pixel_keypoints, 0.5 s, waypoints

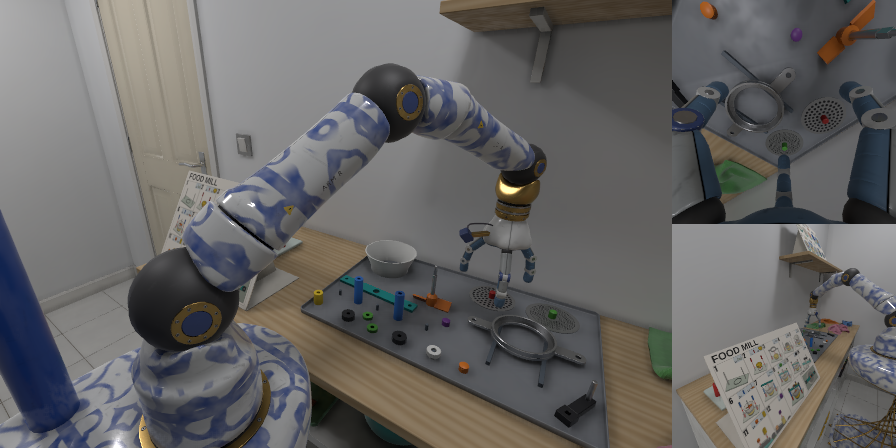R 344 120 696, 1 91 40, 35 -38 86, 133, tips 0 -75 146, 65 37 147, -64 37 147. Base. Camera 504, 0 -92 -38

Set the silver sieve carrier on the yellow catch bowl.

R709562463694671474695608459t500500500i500500500m500500500
